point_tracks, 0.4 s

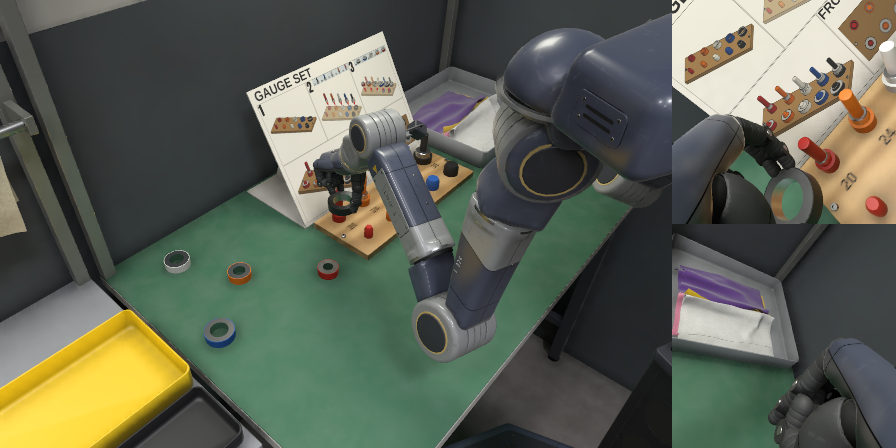R 571 -283 1116, -3 70 71, -31 -68 66, 0, tips 21 44 80, 17 48 124, 6 43 74, -10 40 66, -22 39 60. L 16 -52 1044, -1 75 66, 50 58 -65, 48, tips 15 -14 124, 24 -76 125, 6 -78 125, -10 -42 56, -22 -41 51. Base. Camera 1602, 0 -76 -65
0: (640.8, 27.9, 1.030)
1: (618.6, 86.7, 1.109)
2: (612.2, 81.7, 1.122)
3: (0.021, 0.044, 0.080)
4: (0.017, 0.048, 0.124)
5: (0.006, 0.043, 0.074)
6: (-0.010, 0.040, 0.066)
7: (-0.022, 0.039, 0.060)
10: (345.1, 142.3, 0.964)
11: (352.7, 205.6, 1.022)
12: (334.6, 186.1, 1.066)
13: (0.015, -0.014, 0.124)
14: (0.024, -0.076, 0.125)
15: (0.006, -0.078, 0.125)
16: (-0.010, -0.042, 0.056)
17: (-0.022, -0.041, 0.051)
base: (0.000, 0.000, 0.000)

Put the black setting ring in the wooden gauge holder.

0: (640.9, 28.0, 1.030)
1: (618.7, 86.8, 1.109)
2: (612.3, 81.7, 1.122)
3: (0.021, 0.044, 0.081)
4: (0.017, 0.047, 0.124)
7: (-0.023, 0.039, 0.060)
10: (384.0, 130.7, 0.993)
11: (386.7, 191.1, 1.055)
12: (373.6, 176.2, 1.091)
13: (0.016, -0.031, 0.122)
14: (0.023, -0.069, 0.124)
15: (0.006, -0.068, 0.123)
16: (-0.011, -0.042, 0.056)
17: (-0.021, -0.040, 0.051)
